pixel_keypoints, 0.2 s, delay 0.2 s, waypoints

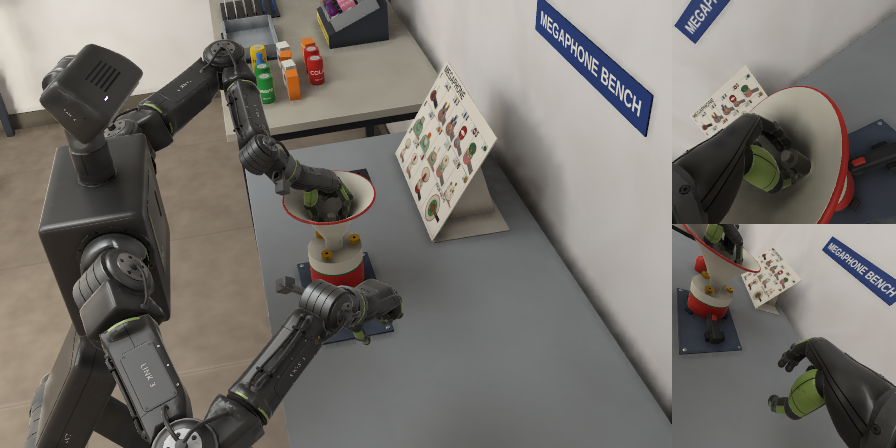R 68 178 1372, 20 67 71, 54 -68 49, 44, tips 15 17 124, 24 76 125, 7 77 125, -10 40 66, -21 39 59. L -10 -17 1681, 22 77 60, -94 34 -9, 34, tips 14 -22 124, 23 -71 126, 6 -71 125, -10 -41 66, -21 -40 60. Base. Camera 1163, -8 -80 -59

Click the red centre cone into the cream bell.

R526587500527673499548628501t500500500m500501500r500500500l500500499 L484426499486498499503482505t500499500i501501500m500501500r500500500l500500500 B500500500
